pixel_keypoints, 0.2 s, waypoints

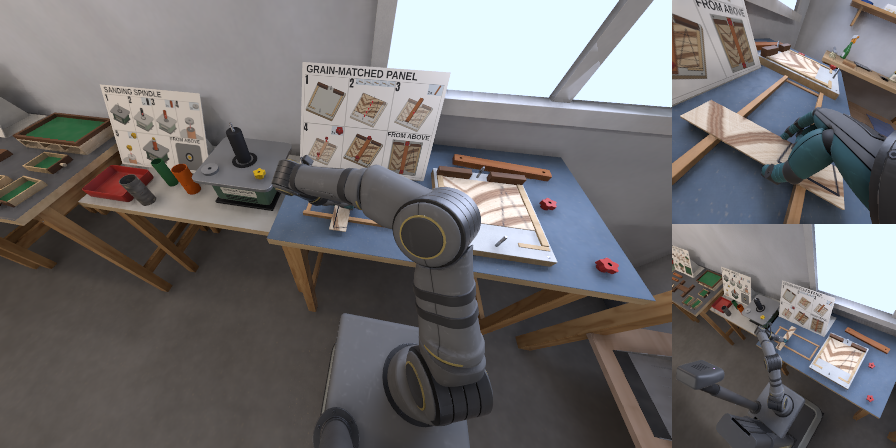R 21 -55 654, 7 21 98, 98 16 -11, 26, tips 13 13 105, 13 66 105, 5 37 61. Base. Camera 1371, 0 -60 -80

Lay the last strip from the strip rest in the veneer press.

R504448497501469497512471499t500517497i501483497m500500498
